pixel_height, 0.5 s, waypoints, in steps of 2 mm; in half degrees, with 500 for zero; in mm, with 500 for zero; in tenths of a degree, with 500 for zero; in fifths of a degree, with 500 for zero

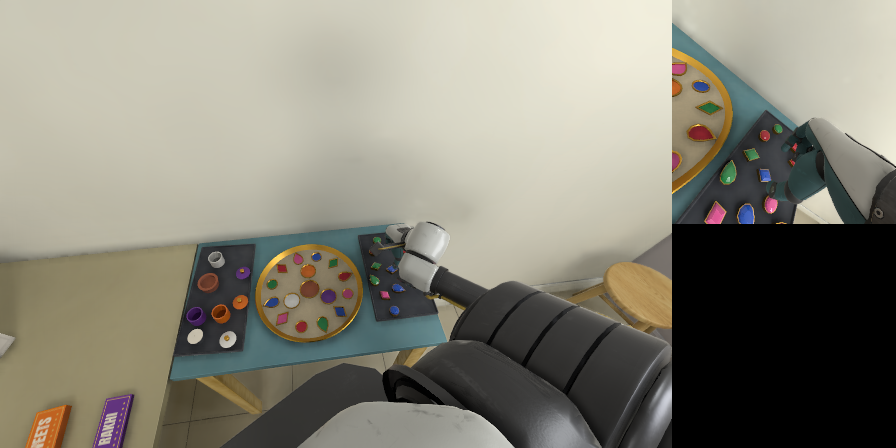R 154 683 460, 0 100 0, -18 0 98, 32, tips 15 12 125, 15 74 126, 6 44 74, -10 40 66, -21 39 60. Base. Head -36 50. Camera 1547, 0 77 64, 100 0 0

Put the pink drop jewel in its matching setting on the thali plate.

R423278406500489500490t500509500i500497500m499500500r500501499l500500499 B500500500
